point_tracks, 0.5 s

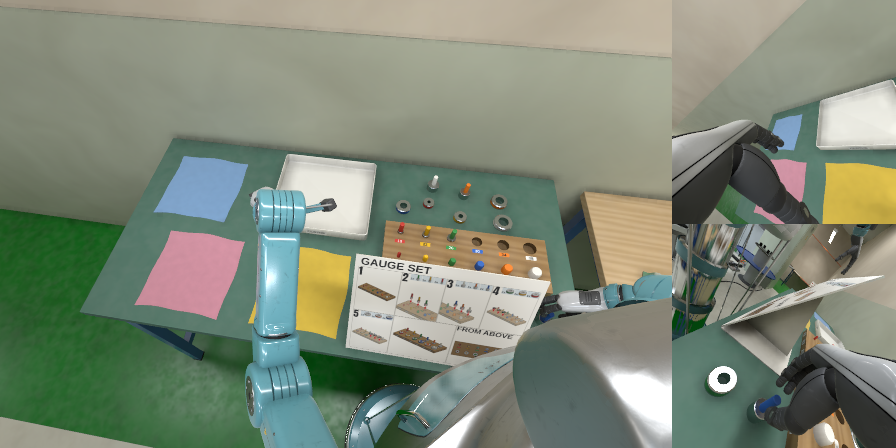R 563 233 924, -5 49 87, -97 -24 8, 30, tips 15 24 124, 21 70 125, 4 70 125. L -126 1 753, 2 52 86, 55 71 -44, 96, tips 15 12 123, 21 -106 124, 4 -106 125. Base. Camera 1834, -2 -52 -86
0: (583.2, 298.9, 0.820)
1: (562.8, 315.8, 0.922)
2: (543.1, 310.7, 0.927)
3: (0.015, 0.024, 0.124)
4: (0.021, 0.070, 0.125)
5: (0.004, 0.070, 0.125)
10: (264.6, 189.6, 0.651)
11: (289.0, 243.8, 0.728)
12: (262.4, 204.8, 0.779)
13: (0.015, 0.012, 0.123)
14: (0.021, -0.106, 0.124)
15: (0.004, -0.106, 0.125)
base: (0.000, 0.000, 0.000)

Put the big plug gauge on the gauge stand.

0: (577.7, 302.1, 0.840)
1: (558.5, 318.4, 0.942)
2: (539.0, 313.4, 0.946)
3: (0.015, 0.025, 0.124)
10: (264.7, 189.6, 0.651)
11: (289.0, 243.9, 0.728)
12: (262.5, 204.9, 0.779)
